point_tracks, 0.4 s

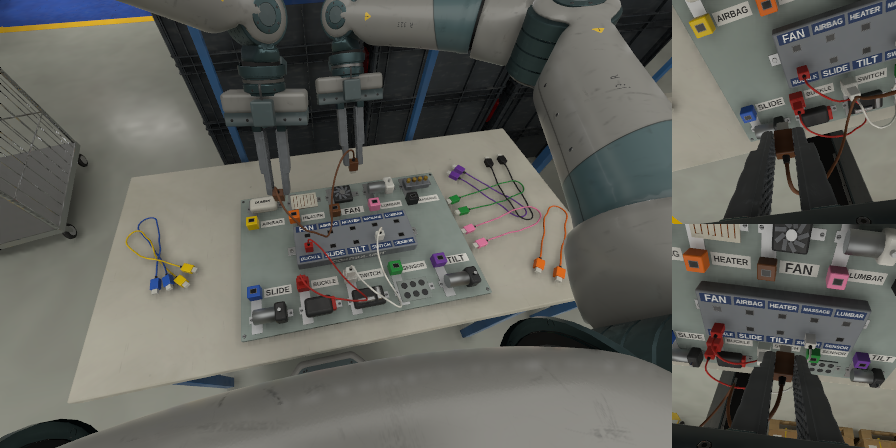R 38 -147 613, 9 89 44, 99 -13 8, 19. L -109 -70 517, 1 83 56, 100 -2 2, 19. Base. Head -11 57. Camera 644, 0 -54 -84
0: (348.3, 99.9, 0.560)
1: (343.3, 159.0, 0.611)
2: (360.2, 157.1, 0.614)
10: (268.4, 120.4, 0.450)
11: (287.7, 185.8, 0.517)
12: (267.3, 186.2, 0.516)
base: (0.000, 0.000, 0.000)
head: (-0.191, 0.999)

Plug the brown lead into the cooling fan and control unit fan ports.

0: (363.9, 94.8, 0.573)
1: (363.2, 152.9, 0.622)
2: (371.7, 151.7, 0.624)
10: (294.6, 155.4, 0.580)
11: (306.3, 207.7, 0.627)
12: (297.6, 208.7, 0.625)
